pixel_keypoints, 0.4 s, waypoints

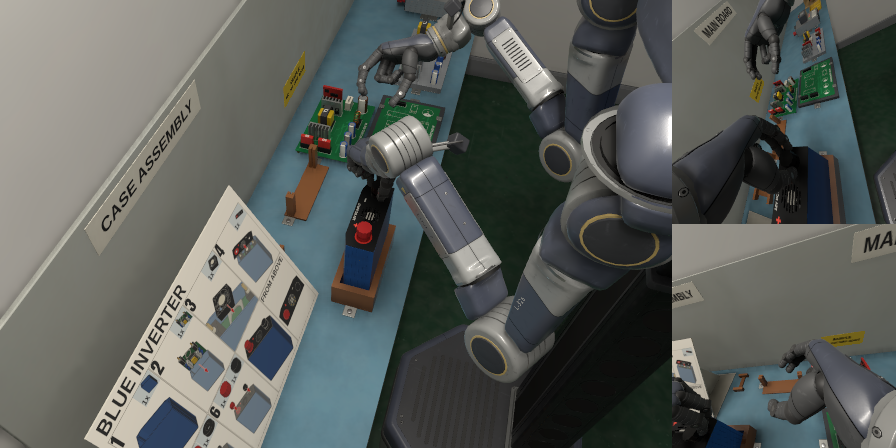R 82 -249 1082, -42 90 10, -85 -42 31, 50, tips 15 14 124, 24 79 125, 6 80 125, -10 40 66, -21 39 60. L 75 -68 1007, -2 62 79, 21 77 -60, 22, tips 15 -26 124, 24 -65 125, 6 -63 125, -10 -40 66, -21 -39 59. Base. Camera 950, 2 -62 -79

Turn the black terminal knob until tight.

R568217500557314501527296499t500500500i500500500r500500499l500500500 L547368500542449505540435494t502476493i498512496m500509496r500500496l501500496
